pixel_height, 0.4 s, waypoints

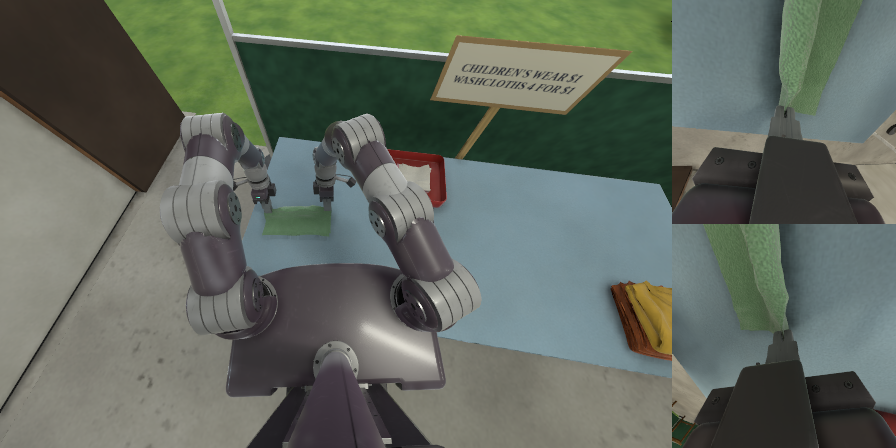R -32 780 435, 1 97 -26, -3 26 97, 2. L -258 779 425, 0 96 -26, 2 -26 -96, 3. Base. Camera 836, 0 91 42, 100 0 0

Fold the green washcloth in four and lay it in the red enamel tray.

R327204028495500500498 L270207028495500500497 B500500500
